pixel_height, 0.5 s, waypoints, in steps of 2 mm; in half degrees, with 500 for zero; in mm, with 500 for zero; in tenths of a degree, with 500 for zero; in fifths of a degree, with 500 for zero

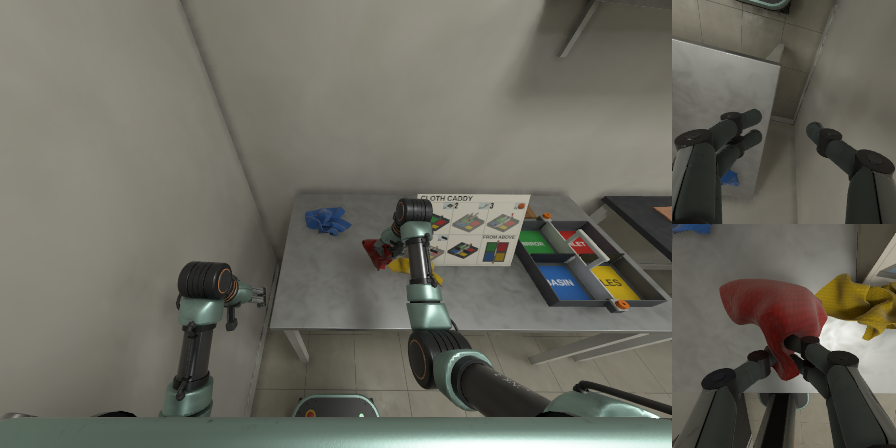R 169 634 427, -11 98 14, 99 12 -5, 3, tips 0 -12 147, 12 7 148, -12 9 147. L -249 624 252, 0 98 21, -98 3 -17, 44, tips 0 31 145, 12 -30 147, -12 -30 146. Base. Head 0 49. Camera 1620, 0 75 66, 100 0 0

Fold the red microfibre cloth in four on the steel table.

R369260463482492514497t500526486i500480490m500480491 L247301498500500500501t500500500i500500500m500500500 B500500500
